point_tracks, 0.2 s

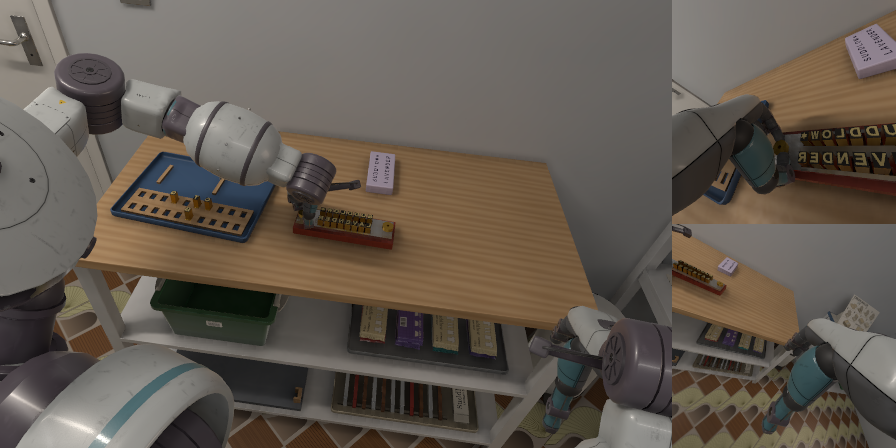R 318 216 663, -6 72 69, 43 -60 67, 119, tips 21 -13 152, 30 130 154, 6 130 155. L -84 -19 1174, -7 70 71, 33 69 -64, 8, tips 24 -37 132, 27 -78 135, 9 -54 90. Base. Camera 831, 6 -72 -69
0: (596.1, 326.9, 0.580)
1: (552.4, 417.9, 0.616)
2: (563.3, 337.2, 0.709)
3: (0.021, -0.013, 0.152)
4: (0.030, 0.130, 0.154)
5: (0.006, 0.130, 0.155)
10: (303.0, 178.9, 1.088)
11: (303.5, 219.2, 1.165)
12: (300.3, 211.6, 1.183)
13: (0.024, -0.037, 0.132)
14: (0.027, -0.078, 0.135)
15: (0.009, -0.054, 0.090)
base: (0.000, 0.000, 0.000)

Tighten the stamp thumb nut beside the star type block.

0: (596.4, 327.2, 0.579)
1: (552.6, 418.2, 0.616)
2: (563.6, 337.3, 0.709)
10: (302.9, 179.0, 1.087)
11: (303.0, 218.1, 1.166)
12: (300.8, 212.7, 1.179)
13: (0.026, -0.053, 0.126)
14: (0.030, -0.062, 0.126)
15: (0.009, -0.054, 0.086)
